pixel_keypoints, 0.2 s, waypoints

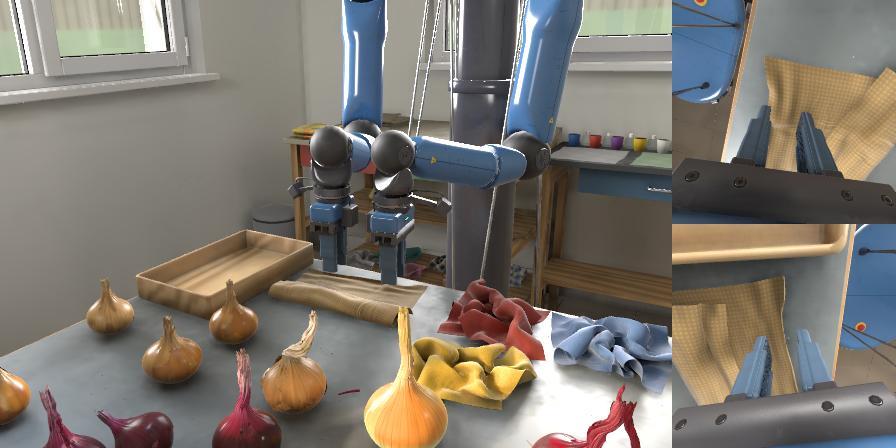R -3 72 1124, 3 95 30, 44 -28 85, 29. L 104 90 1064, 3 95 31, -43 29 -85, 29. Base. Camera 452, -3 -95 -31

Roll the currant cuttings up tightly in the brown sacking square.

R496474503493569505503557500 L556488501552590502561575501 B500499500
